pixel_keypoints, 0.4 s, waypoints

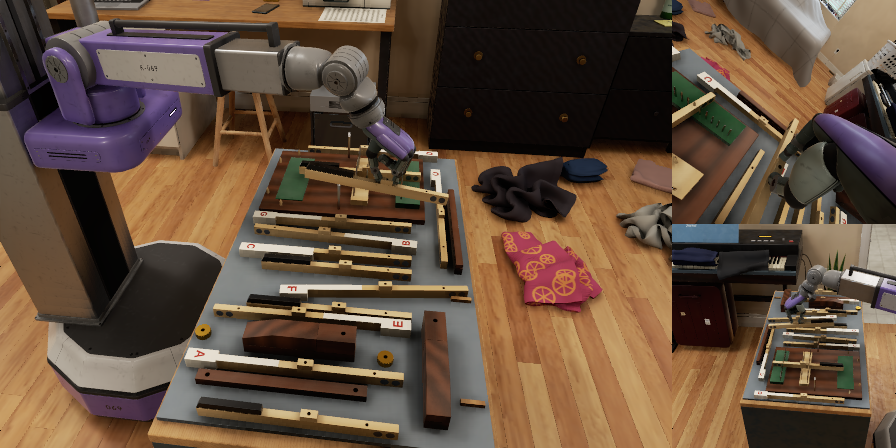R 101 -92 964, -13 78 62, 98 17 -1, 2, tips 16 32 121, 15 65 123, 7 32 70, -8 28 65, -17 31 57. Base. Camera 663, 0 -79 -61

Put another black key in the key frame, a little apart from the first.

R548319610531393602538396602t502520492i503479494m500500500r500500498l501499501 B500500500
